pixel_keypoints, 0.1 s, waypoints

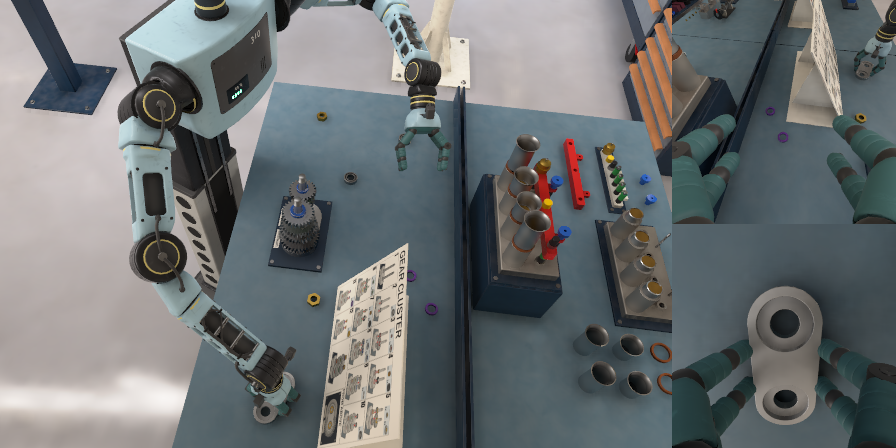R -147 409 1207, -3 55 83, 86 44 -26, 49, tips 19 -31 130, 19 34 131, -19 34 131, -19 -31 131. L 210 -143 1241, 0 100 3, -100 0 -4, 80, tips 19 48 131, 19 -48 131, -19 -48 131, -19 48 131. Base. Camera 2113, 3 -55 -83

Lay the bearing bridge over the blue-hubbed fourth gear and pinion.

R449696471442712473461730475t500515497i500472492m500472492r500525493 L585337500566411500603411499t500500500i500500500m500500500r500501500 B500500500
